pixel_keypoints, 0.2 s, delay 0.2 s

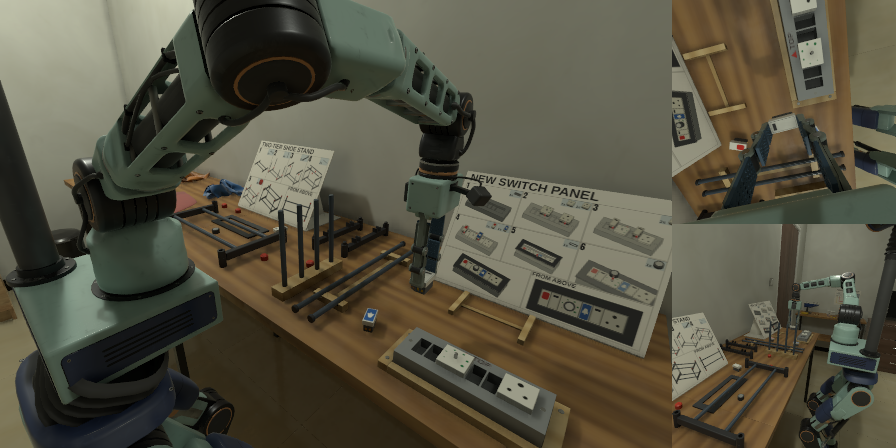R 168 87 619, -2 93 37, -63 27 -73, 44. Base. Camera 445, 1 -93 -36

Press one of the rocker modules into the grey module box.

R641513324634605336621626338 B500500500
